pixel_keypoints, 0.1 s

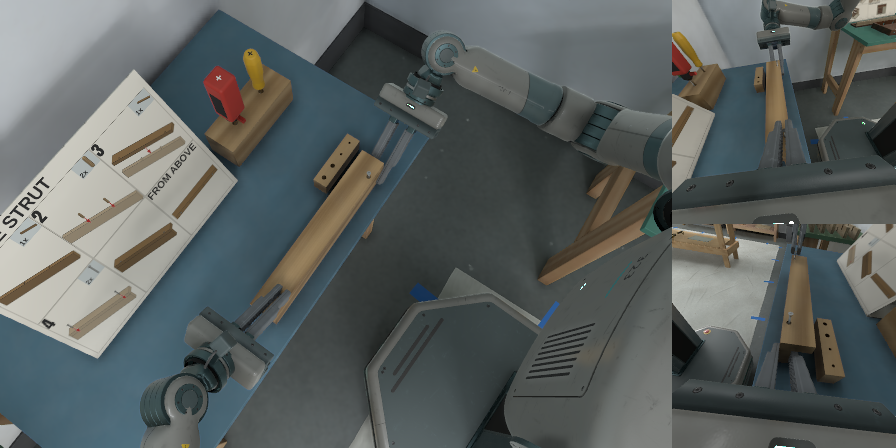R 79 -100 1063, -44 81 38, -83 -53 18, 18. L -97 123 915, 47 -46 76, 82 54 -18, 6. Base. Camera 1002, 0 -31 -95

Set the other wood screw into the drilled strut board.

R568344502542428502534421499 L401670500452615499434595502 B500500500
